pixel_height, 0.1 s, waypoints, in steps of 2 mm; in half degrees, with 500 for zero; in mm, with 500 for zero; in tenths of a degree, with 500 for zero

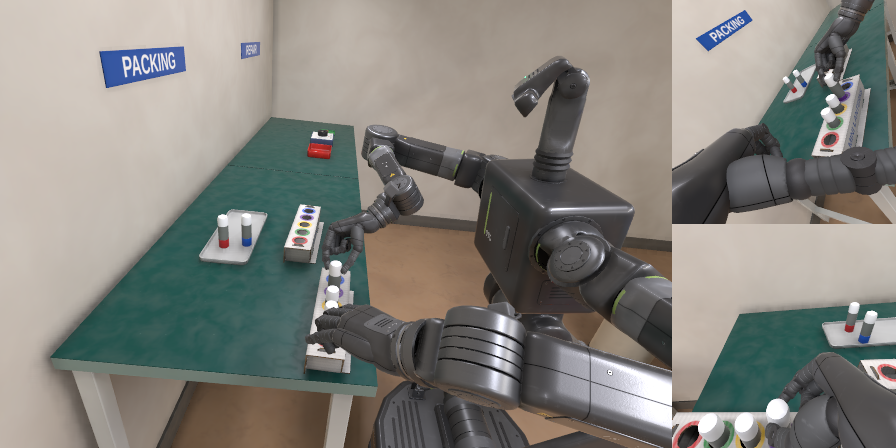R 44 443 650, -20 77 -61, -94 1 33, 13, tips 16 27 124, 15 63 125, 7 45 63, -10 43 56, -22 41 51. L 70 399 350, -15 97 19, 61 24 -75, 76, tips 116 9 52, 23 -81 105, 4 -84 112, -13 -79 106, -32 -103 103. Base. Camera 1366, 5 46 88, 99 -10 0

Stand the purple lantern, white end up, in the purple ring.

R333275447501501501487t502517496i503484495m500499500r500500500l501499501 L356362483500500500499t500500500m500501500r500500500l500499500 B500500500
